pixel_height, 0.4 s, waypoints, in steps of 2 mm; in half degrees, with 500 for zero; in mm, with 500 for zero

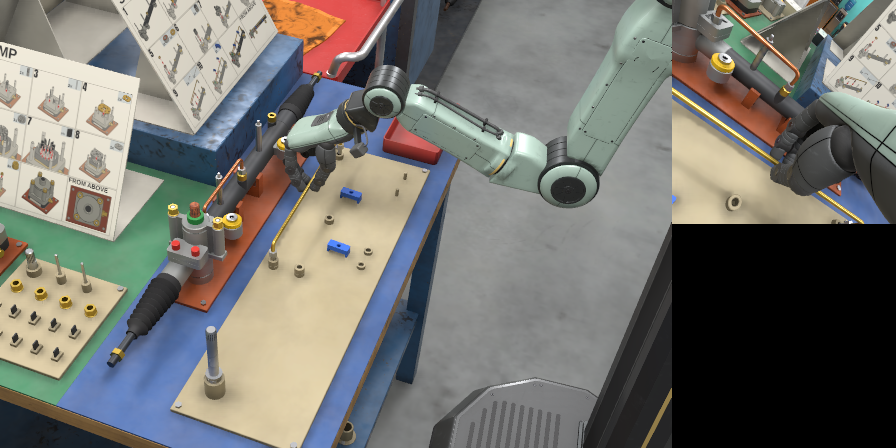R 3 1058 1264, 0 100 3, -94 -1 34, 2, tips 19 45 149, 31 67 150, 8 67 150, -14 51 67. Camera 2034, 3 68 74, 100 -5 0

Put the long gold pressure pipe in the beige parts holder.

R309182486500501500498t501511497i499496499m500495498r500499501
